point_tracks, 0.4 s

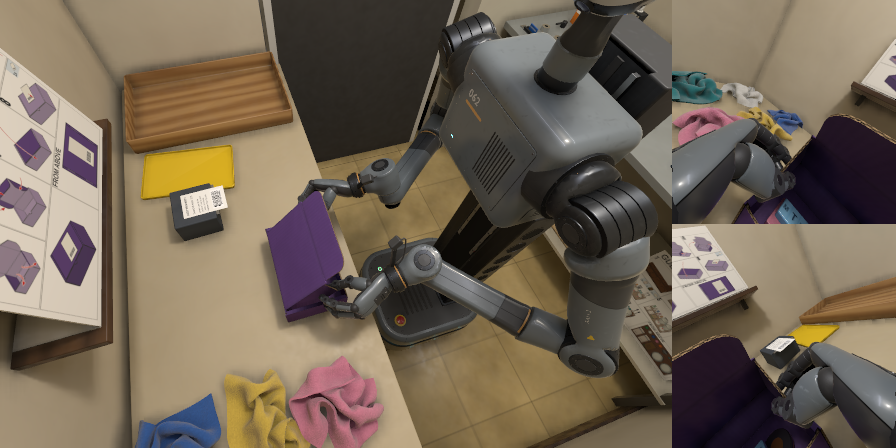R -79 -24 864, -58 81 3, -78 -57 27, 7, tips 18 34 123, 25 59 127, 6 56 127, -13 48 121. L -15 155 763, -88 -3 47, 28 -83 48, 8, tips 17 -37 123, 25 -62 126, 6 -59 126, -13 -54 121. Base. Camera 857, 4 -49 -87
0: (331.4, 175.0, 0.861)
1: (308.1, 216.4, 0.861)
2: (300.1, 210.5, 0.868)
3: (0.018, 0.034, 0.123)
4: (0.025, 0.059, 0.127)
5: (0.006, 0.056, 0.127)
6: (-0.013, 0.048, 0.121)
10: (378.4, 299.3, 0.707)
11: (329.9, 286.3, 0.770)
12: (326.3, 297.7, 0.757)
13: (0.017, -0.037, 0.123)
14: (0.025, -0.062, 0.126)
15: (0.006, -0.059, 0.126)
16: (-0.013, -0.054, 0.121)
base: (0.000, 0.000, 0.000)

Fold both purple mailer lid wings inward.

0: (331.1, 175.6, 0.861)
1: (307.5, 216.6, 0.861)
2: (301.3, 212.3, 0.867)
3: (0.019, 0.040, 0.123)
4: (0.024, 0.050, 0.124)
5: (0.006, 0.051, 0.125)
10: (377.6, 299.5, 0.708)
11: (330.7, 282.4, 0.775)
12: (324.7, 300.7, 0.754)
13: (0.017, -0.027, 0.123)
14: (0.026, -0.072, 0.125)
15: (0.006, -0.070, 0.125)
16: (-0.014, -0.067, 0.120)
